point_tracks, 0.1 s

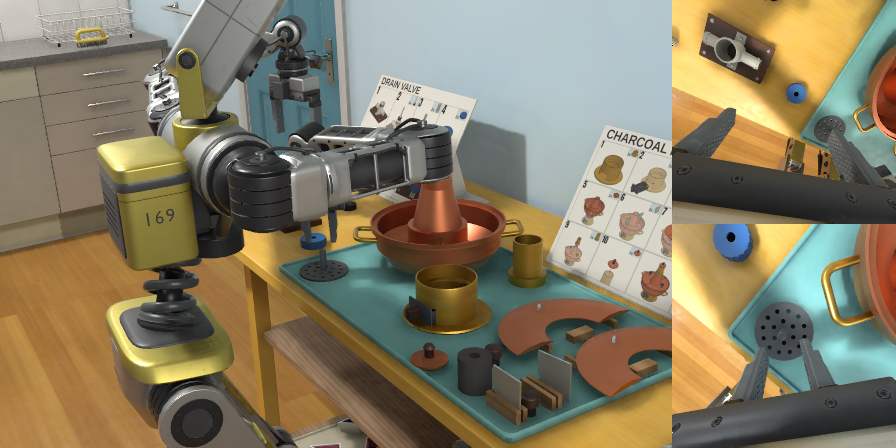R -30 22 1706, 9 82 57, 99 -1 -14, 39. L -81 -197 1851, 6 93 35, 68 22 -70, 110. Base. Camera 712, -6 -93 -35
0: (313.4, 182.4, 1.637)
1: (305.0, 234.3, 1.710)
2: (334.7, 233.9, 1.702)
10: (292.1, 73.9, 1.808)
11: (317.0, 134.7, 1.805)
12: (277.3, 125.8, 1.896)
base: (0.000, 0.000, 0.000)

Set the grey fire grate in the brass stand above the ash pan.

0: (313.6, 186.1, 1.643)
1: (304.8, 237.5, 1.716)
2: (334.4, 236.9, 1.709)
10: (292.2, 73.9, 1.808)
11: (317.1, 134.7, 1.805)
12: (277.4, 125.8, 1.896)
